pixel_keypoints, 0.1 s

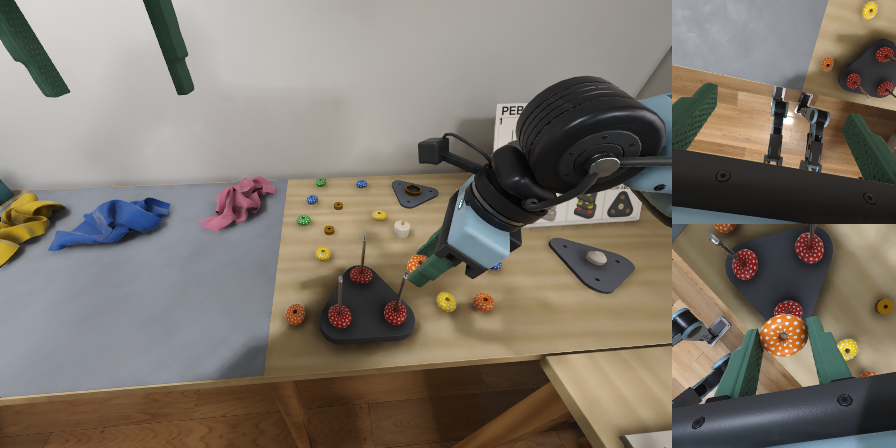R 120 55 353, -33 60 73, 44 -58 68, 39. L -209 -137 245, 0 76 65, 100 -4 5, 110. Base. Head -4 41. Camera 443, 0 -76 -65

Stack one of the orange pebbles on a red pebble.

R639473519575563554578547480 B500500500
